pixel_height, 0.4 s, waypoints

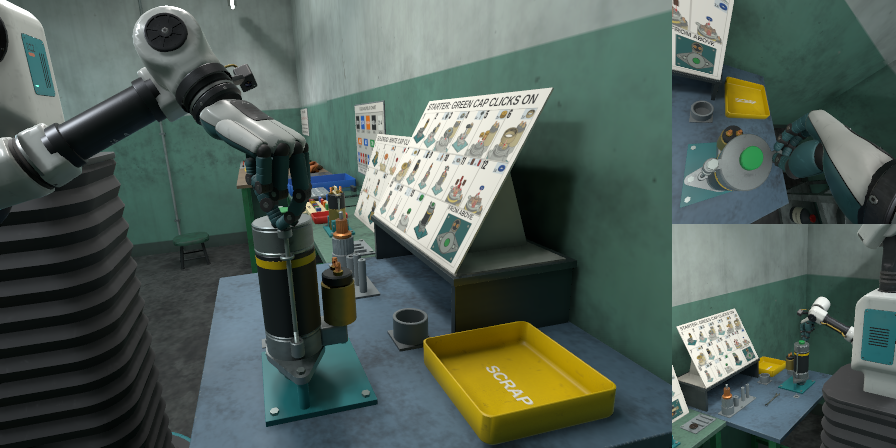R -70 110 467, 3 100 -2, 91 -3 -41, 0, tips 18 38 124, 24 54 125, 6 51 125, -10 41 57, -22 40 52. Base. Camera 361, -2 25 97, 100 7 0

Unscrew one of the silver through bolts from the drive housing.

R281218250499408501500t495511496i499495499m499496498r500501498l500500500 B500500500
